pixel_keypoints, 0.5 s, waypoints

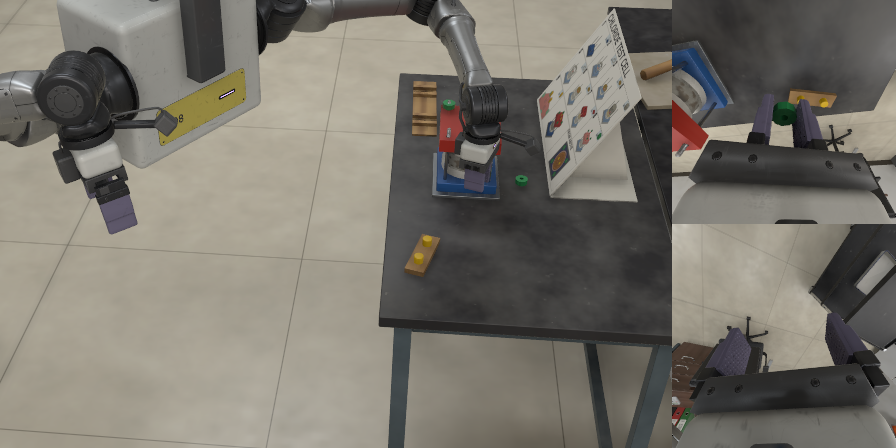R -302 -28 1308, 14 81 57, 45 46 -77, 94. L 282 -89 1956, 0 79 61, -42 56 -72, 26. Base. Camera 2088, 0 -79 -61

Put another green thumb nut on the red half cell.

R249352500 L629292528627376529622362526 B500500500
